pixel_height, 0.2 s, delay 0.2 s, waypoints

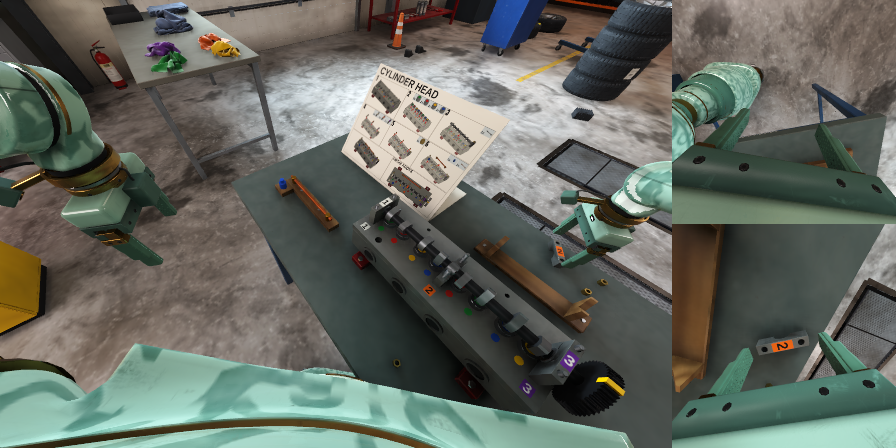R 578 489 291, 1 100 0, 34 0 94, 92. L -298 314 214, 0 100 0, -19 0 98, 92. Base. Camera 530, 0 80 59, 100 0 0

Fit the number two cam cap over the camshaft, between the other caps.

R558251017500500500501 L159232216500501500500 B500500500
